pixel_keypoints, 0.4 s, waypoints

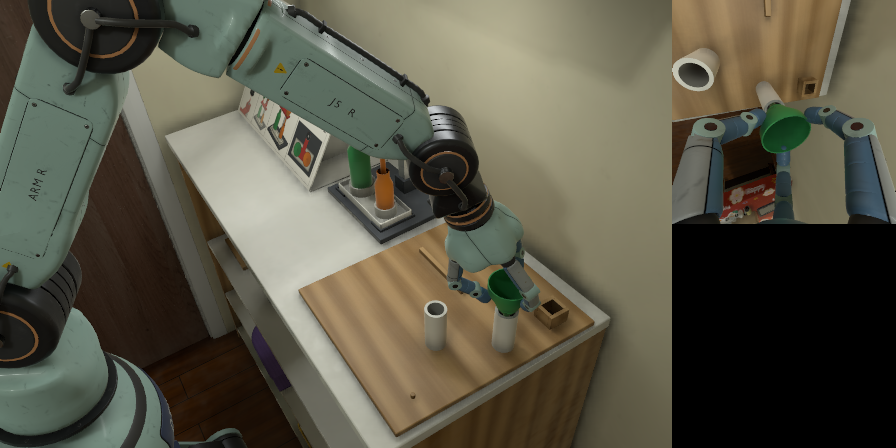R 228 84 764, 47 64 60, 88 -33 -33, 52, tips 0 -32 146, 30 17 146, -31 17 146. Base. Camera 714, -11 -76 -65

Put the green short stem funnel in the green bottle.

R625447457635552459679530465t500508497i489494497m511494497
